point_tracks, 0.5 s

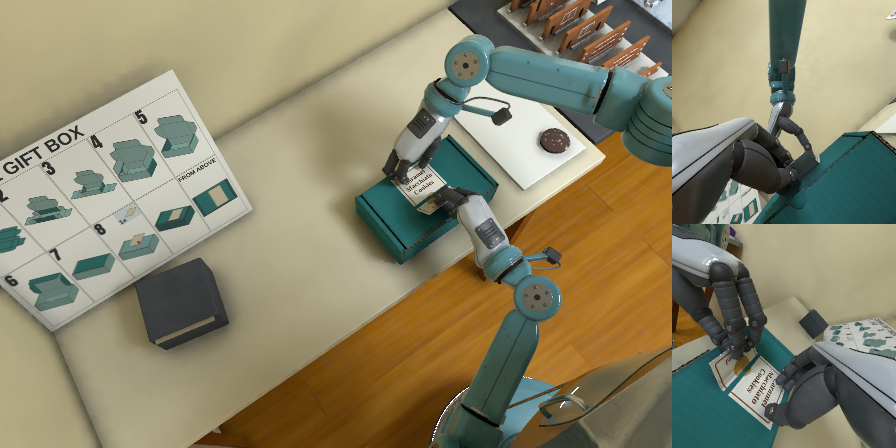R 138 -98 934, 6 41 91, -81 55 -19, 29, tips 15 25 125, 21 69 126, 4 69 125. L 188 -39 893, -42 -32 85, 41 77 49, 0, tips 16 -40 124, 21 -52 125, 5 -53 124. Base. Camera 900, -6 -41 -91
0: (417.4, 130.3, 0.825)
1: (422.6, 161.1, 0.939)
2: (401.1, 175.7, 0.929)
3: (0.015, 0.025, 0.125)
4: (0.021, 0.069, 0.126)
5: (0.004, 0.069, 0.125)
10: (491.4, 223.0, 0.791)
11: (446.3, 204.9, 0.898)
12: (442.7, 195.7, 0.888)
13: (0.016, -0.040, 0.124)
14: (0.021, -0.052, 0.125)
15: (0.005, -0.053, 0.124)
base: (0.000, 0.000, 0.000)

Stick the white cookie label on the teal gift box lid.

0: (417.4, 132.2, 0.830)
1: (423.1, 162.4, 0.944)
2: (400.9, 177.3, 0.934)
3: (0.015, 0.024, 0.125)
4: (0.021, 0.070, 0.126)
5: (0.004, 0.070, 0.125)
10: (492.5, 223.4, 0.789)
11: (447.0, 205.4, 0.896)
12: (443.4, 196.1, 0.886)
13: (0.016, -0.039, 0.124)
14: (0.021, -0.053, 0.125)
15: (0.004, -0.054, 0.124)
